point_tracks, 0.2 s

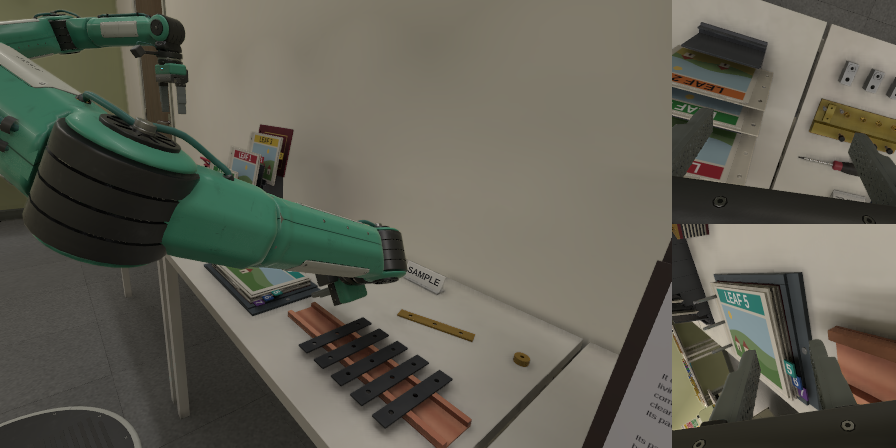R -42 114 713, -55 32 78, 30 94 -17, 40. L -484 -343 1058, -6 95 31, -71 -26 66, 110. Base. Camera 395, 6 -95 -31
0: (348.2, 266.8, 0.620)
1: (309.4, 265.6, 0.718)
2: (318.3, 294.6, 0.708)
10: (169.1, 64.0, 1.020)
11: (163.9, 106.8, 1.100)
12: (181.7, 108.9, 1.015)
base: (0.000, 0.000, 0.000)

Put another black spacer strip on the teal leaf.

0: (348.9, 261.2, 0.607)
1: (312.8, 275.0, 0.703)
2: (324.6, 301.7, 0.684)
10: (169.2, 64.0, 1.021)
11: (164.0, 106.9, 1.101)
12: (181.8, 108.9, 1.015)
